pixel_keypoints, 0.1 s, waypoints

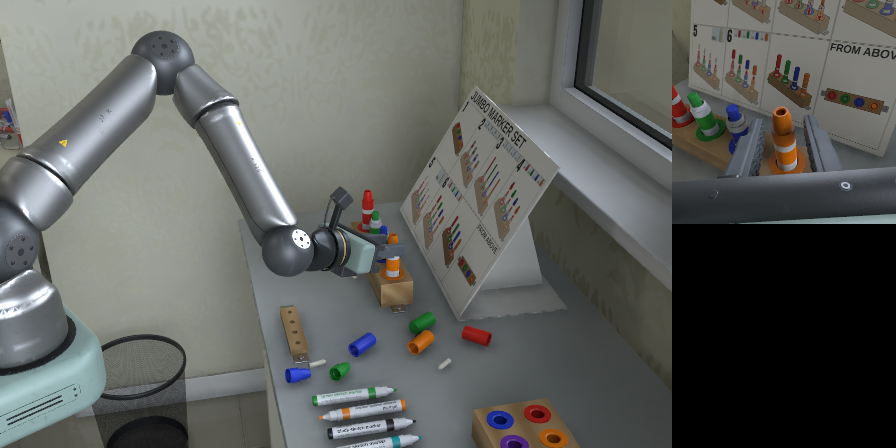R 89 35 1363, 72 -2 69, 66 33 -67, 35. Base. Camera 763, -2 -89 -46

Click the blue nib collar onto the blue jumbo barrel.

R498526493536520495559537495 B500500500
